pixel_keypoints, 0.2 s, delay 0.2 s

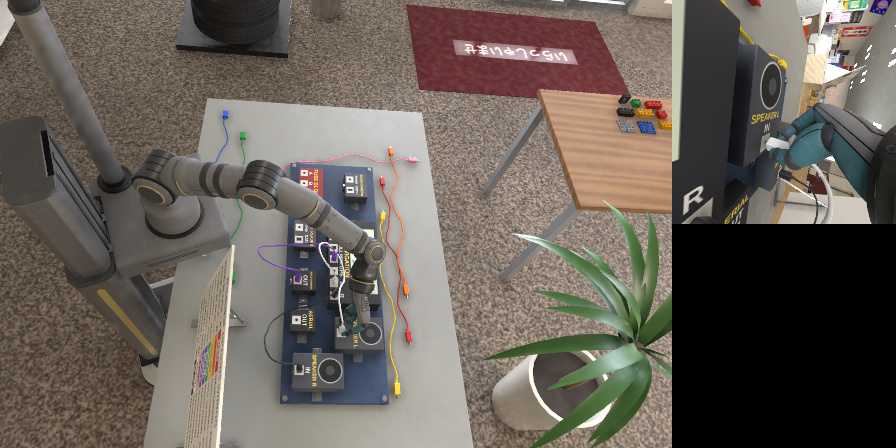R 17 267 1145, -67 64 39, 51 77 -38, 2, tips 13 29 104, 13 49 105, 6 38 53. Base. Camera 1184, 11 -51 -85

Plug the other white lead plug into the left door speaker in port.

R537617511504653509506660512t506530484i507469481m500500500 B500500500
